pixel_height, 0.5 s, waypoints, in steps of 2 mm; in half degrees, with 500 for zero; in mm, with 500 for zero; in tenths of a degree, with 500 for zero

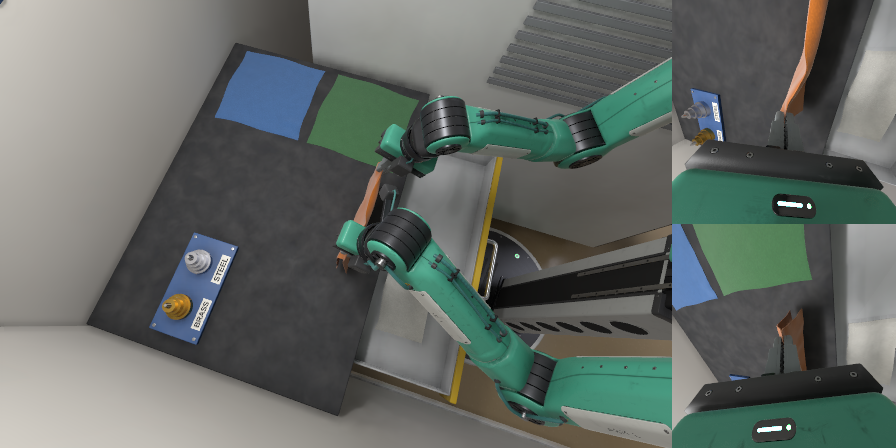R 108 644 331, -33 94 12, 87 35 -35, 3. L 28 645 143, -31 94 13, 87 34 -36, 3. Base. Camera 1606, 0 96 30, 100 0 0

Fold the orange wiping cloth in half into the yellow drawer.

R402195481503496505501 L371283481501496506501 B500500500
